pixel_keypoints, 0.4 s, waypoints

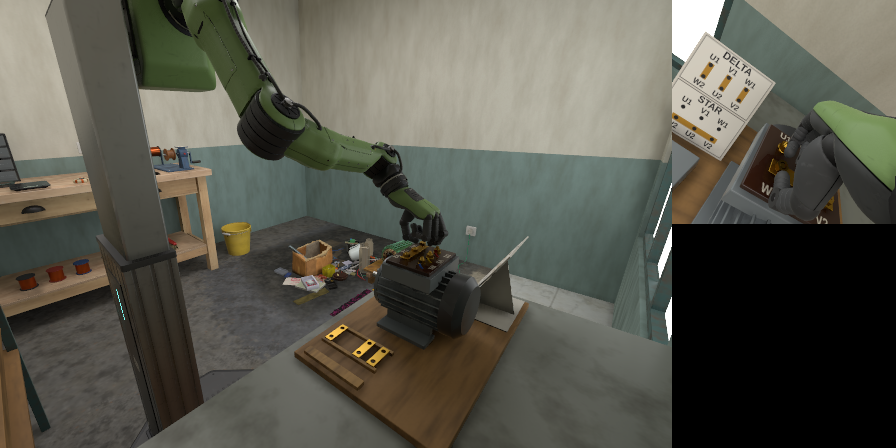R 198 51 707, 7 96 25, 73 12 -67, 10, tips 17 29 107, 17 65 108, 6 44 74, -10 40 66. Base. Camera 469, -1 -95 -32

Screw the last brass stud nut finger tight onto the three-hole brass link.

R582455522582534485590532513t501505500i502490500m500500500r500500500 B500500500
